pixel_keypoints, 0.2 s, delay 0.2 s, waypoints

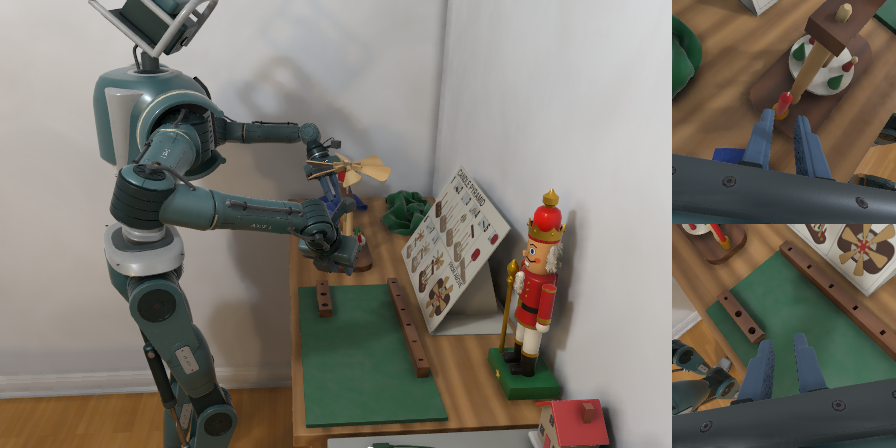R 12 91 1260, 26 47 85, 91 18 -38, 21. L -3 -84 1823, 37 91 -17, -81 23 -53, 21. Base. Camera 773, 1 -92 -40

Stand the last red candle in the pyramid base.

R489526500496561500514567500 L475393516484447516494443516 B500499500
